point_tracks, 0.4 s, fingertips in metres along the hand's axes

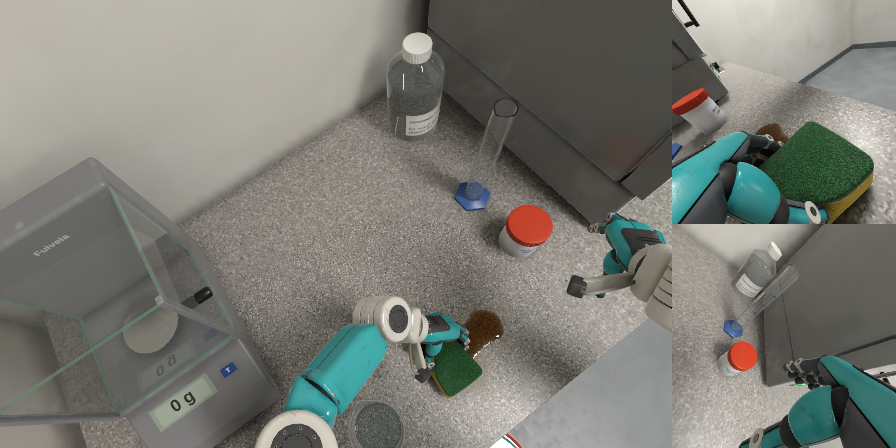R 301 40 468, 13 40 91, 19 -91 37, 63, tips 10 -8 81, 14 69 82, 3 70 83, -8 70 80, -19 69 68. L 175 202 634, 28 74 61, -89 44 -13, 46, tips 13 2 82, 14 -54 83, 2 -53 83, -9 -49 80, -18 -49 72. Camera 697, -13 -40 -91
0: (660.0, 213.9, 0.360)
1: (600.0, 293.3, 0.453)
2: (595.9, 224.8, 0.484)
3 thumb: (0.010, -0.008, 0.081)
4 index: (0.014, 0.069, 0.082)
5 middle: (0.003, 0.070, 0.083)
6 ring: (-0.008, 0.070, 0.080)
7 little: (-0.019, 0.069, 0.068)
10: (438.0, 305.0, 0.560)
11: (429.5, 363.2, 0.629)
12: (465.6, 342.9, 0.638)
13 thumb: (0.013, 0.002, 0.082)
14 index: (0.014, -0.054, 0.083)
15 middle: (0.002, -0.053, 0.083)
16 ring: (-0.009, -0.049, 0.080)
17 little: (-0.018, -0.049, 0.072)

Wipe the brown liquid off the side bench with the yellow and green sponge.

0: (660.3, 214.1, 0.359)
1: (600.0, 293.3, 0.453)
2: (596.0, 224.8, 0.484)
10: (464.9, 285.3, 0.568)
11: (457.9, 342.6, 0.638)
12: (484.9, 327.4, 0.644)
13 thumb: (0.010, -0.002, 0.082)
14 index: (0.014, -0.052, 0.083)
15 middle: (0.003, -0.051, 0.082)
16 ring: (-0.009, -0.047, 0.080)
17 little: (-0.019, -0.049, 0.072)
